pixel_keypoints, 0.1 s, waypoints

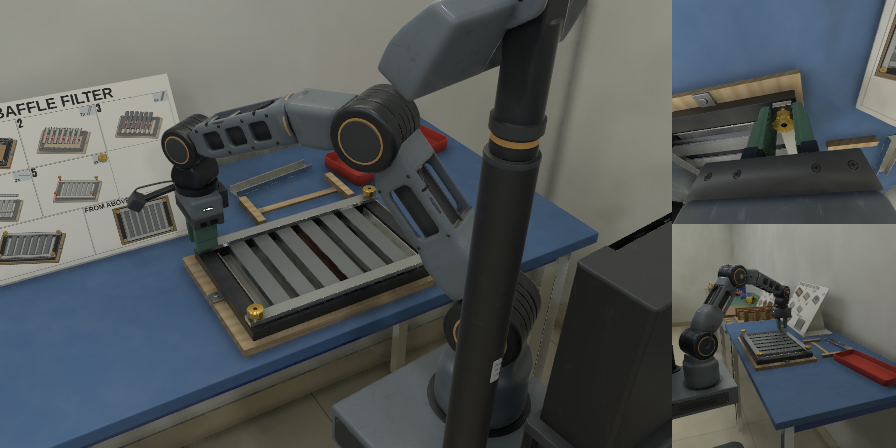R -232 24 1247, 0 83 56, -49 -49 72, 23. Base. Camera 766, 1 -83 -56

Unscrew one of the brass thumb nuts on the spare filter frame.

R360430501372521511363518491 B500500500
